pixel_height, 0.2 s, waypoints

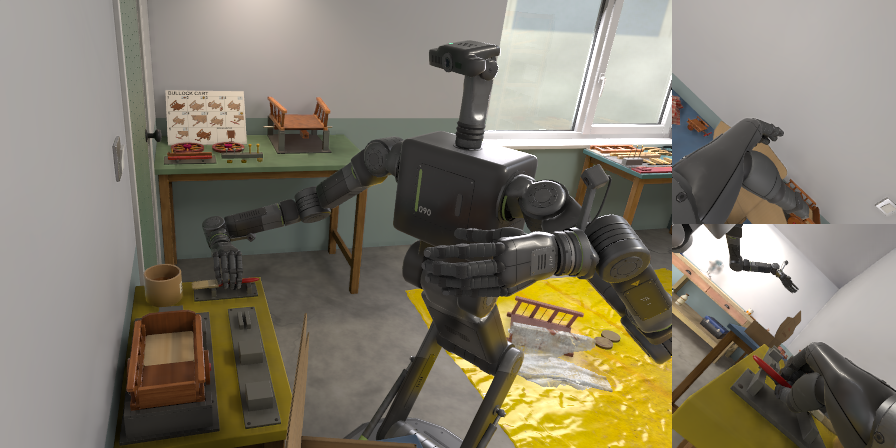R -228 768 1283, 22 71 -67, 34 -70 -63, 0, tips 16 42 123, 21 53 125, 4 50 124, -12 49 122, -28 53 110. L 176 318 667, -84 19 50, 52 8 85, 96, tips 15 12 123, 21 -106 124, 4 -106 125, -13 -107 122, -28 -104 102. Base. Camera 789, 3 41 91, 100 -6 0

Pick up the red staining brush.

R234280034500501499500t501516493i499488495m500498499r500500500l501497499 L448244471 B500500500
